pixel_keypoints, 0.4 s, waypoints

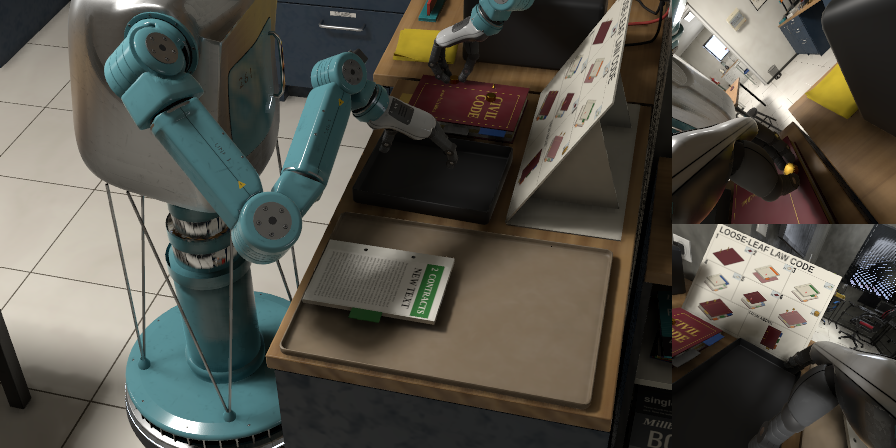R 139 -123 1792, 16 53 83, 94 17 -29, 96, tips 15 -12 123, 21 106 124, 4 106 125. L 236 -295 2085, 5 78 62, 96 13 -24, 15, tips 15 -32 124, 24 -62 125, 6 -62 125. Base. Camera 1143, -5 -78 -63

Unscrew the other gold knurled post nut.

R573325500 L618197500623278501613277499t501486496i499507498m500507497 B500500500
